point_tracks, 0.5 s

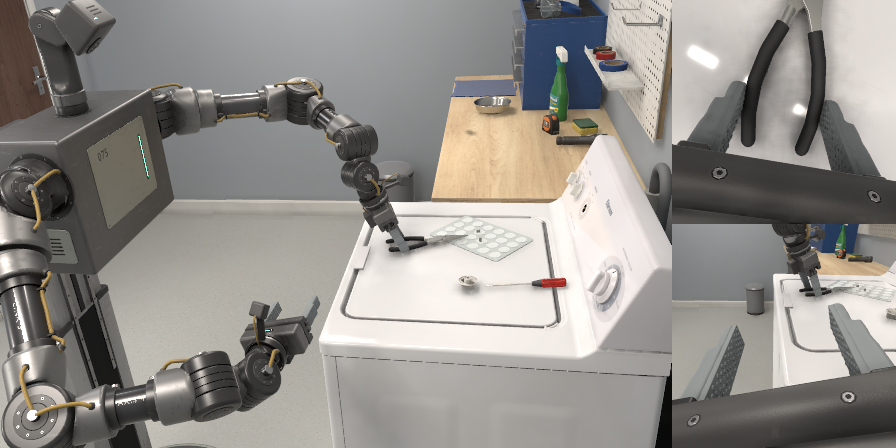R -76 151 1189, 28 -46 84, 90 -19 -40, 70. L 162 41 1626, 51 76 41, 9 43 -90, 61. Camera 775, -9 -90 -43
0: (270.1, 346.1, 1.088)
1: (272.6, 308.8, 1.207)
2: (315.6, 302.0, 1.171)
10: (376.8, 202.7, 1.577)
11: (402.8, 247.0, 1.589)
12: (397.0, 232.4, 1.662)

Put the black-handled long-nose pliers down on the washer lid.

0: (269.9, 346.1, 1.088)
1: (272.4, 308.9, 1.207)
2: (315.5, 302.0, 1.171)
10: (365.9, 203.0, 1.509)
11: (392.2, 249.2, 1.521)
12: (389.5, 235.6, 1.586)
